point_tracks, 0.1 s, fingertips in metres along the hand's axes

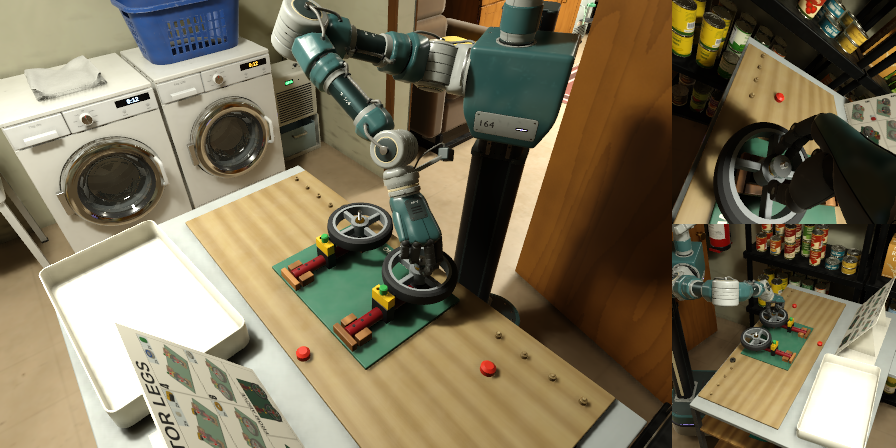R 165 70 841, 4 76 64, 35 59 -73, 32, tips 14 23 124, 24 70 125, 7 70 125, -10 40 64, -21 39 59. Base. Camera 703, -5 -77 -64
0: (425.4, 210.5, 0.764)
1: (413.4, 250.2, 0.860)
2: (426.4, 267.5, 0.822)
3 thumb: (0.014, 0.023, 0.124)
4 index: (0.024, 0.070, 0.125)
5 middle: (0.007, 0.070, 0.125)
6 ring: (-0.010, 0.040, 0.064)
7 little: (-0.021, 0.039, 0.059)
base: (0.000, 0.000, 0.000)

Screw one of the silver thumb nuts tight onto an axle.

0: (425.4, 210.8, 0.762)
1: (411.0, 251.6, 0.856)
2: (428.8, 266.9, 0.822)
6 ring: (-0.010, 0.040, 0.066)
